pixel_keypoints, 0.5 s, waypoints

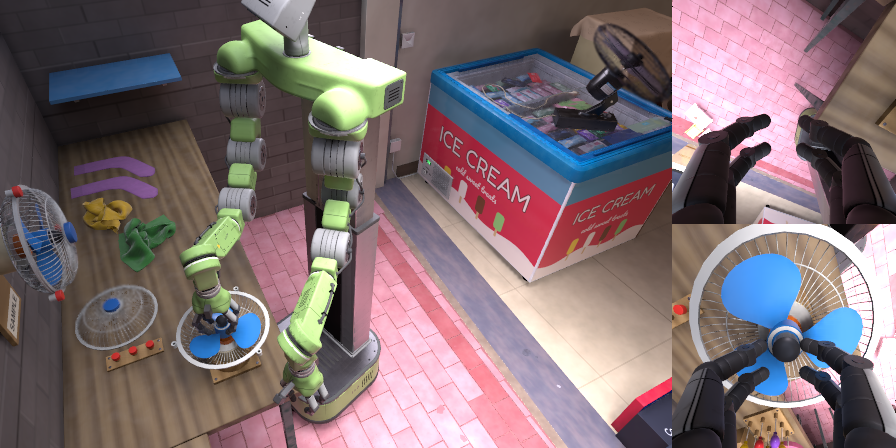R -313 272 1205, 0 73 68, 100 -3 3, 36, tips 18 -26 147, 18 26 146, -18 26 146, -18 -26 146. L -77 431 1114, 0 73 68, -78 -43 46, 30, tips 18 23 147, 18 -23 147, -18 -23 146, -18 23 147. Base. Camera 1196, 0 -74 -68

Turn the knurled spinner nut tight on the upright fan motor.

R383604506385656492396635517t500501500i500501500m500500500r500500500 L466721500460747502477767498t500500500i500500500m500500500r500500500 B500500500
